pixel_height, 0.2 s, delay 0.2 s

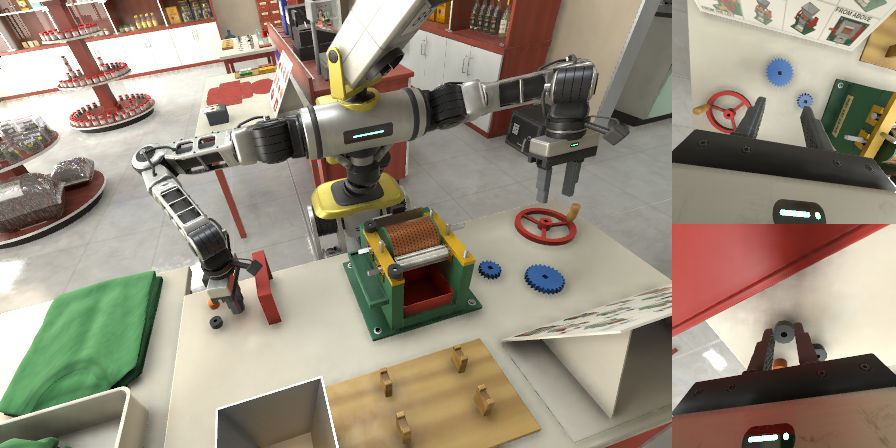R -316 636 503, 0 100 0, 9 0 -100, 28. L 409 428 565, 5 98 -20, -97 0 -25, 50. Base. Camera 661, -7 63 77, 99 11 0

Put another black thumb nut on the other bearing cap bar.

R233296049500500500472 L554192233500500500500
